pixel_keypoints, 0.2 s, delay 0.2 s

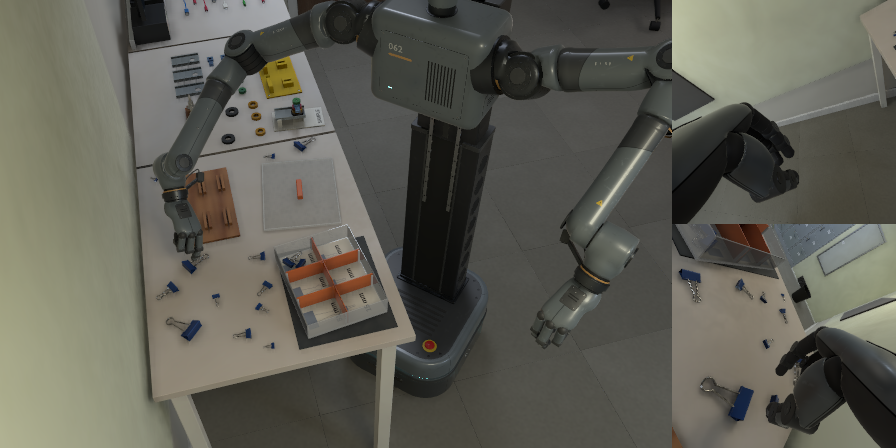R -388 68 1705, -23 81 54, 59 56 -59, 20, tips 16 21 123, 26 72 125, 6 43 75, -13 40 66. L 420 214 1303, 2 66 75, 75 -51 43, 15, tips 17 -31 123, 25 -63 125, 6 -63 125, -13 -41 67. Base. Camera 1383, -3 -67 -74

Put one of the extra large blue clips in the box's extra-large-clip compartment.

R352485504343535502348546504t500500500i500500500m500500500r500500500 L723607500715650501703669499t500500500i500500500m500500500r500500500 B500500500
